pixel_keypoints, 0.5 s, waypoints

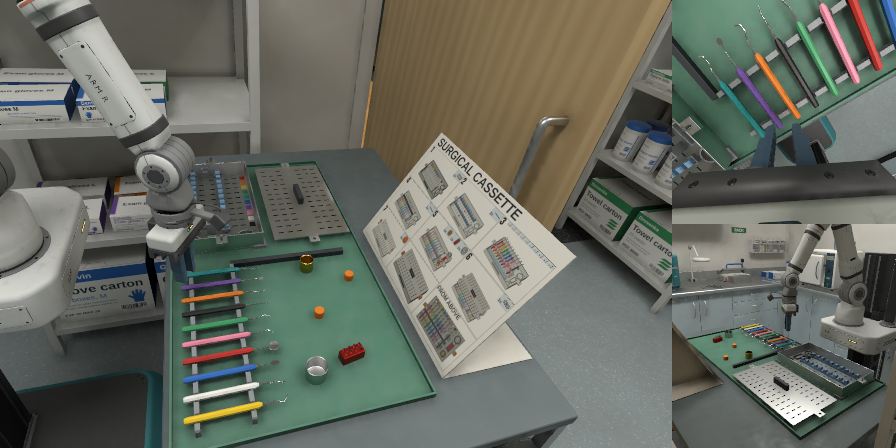R -278 85 772, -9 79 61, -20 58 -79, 20. Base. Camera 640, 10 -79 -60

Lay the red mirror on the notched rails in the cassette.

R335603334345667351346698347 B500500500
